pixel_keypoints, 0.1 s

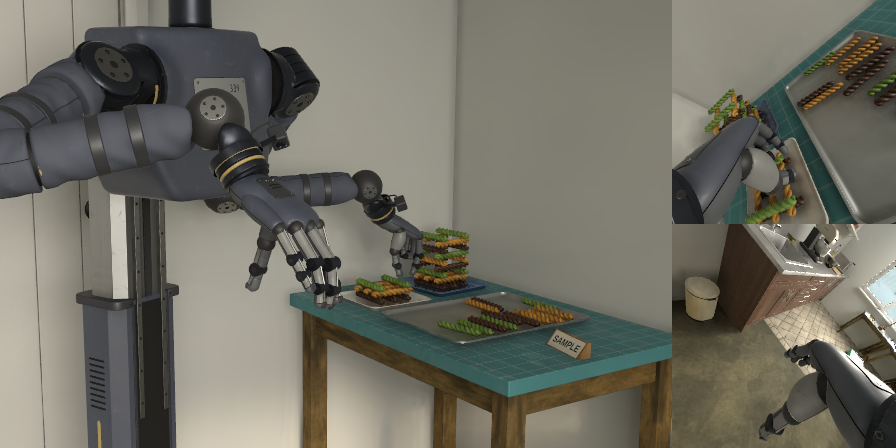R -51 75 1122, 0 99 16, 82 10 -56, 96, tips 15 -12 123, 21 106 124, 4 106 125, -13 107 122, -28 104 102. L 158 104 2153, -1 99 16, -83 8 -55, 10, tips 15 -29 125, 15 -65 126, 7 -43 70, -10 -41 62, -21 -39 57. Base. Camera 541, 0 -99 -16

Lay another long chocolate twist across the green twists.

R455443500 L596495485588575484601573486t500500500i500500500m500500504r500500501l500499501 B500500500
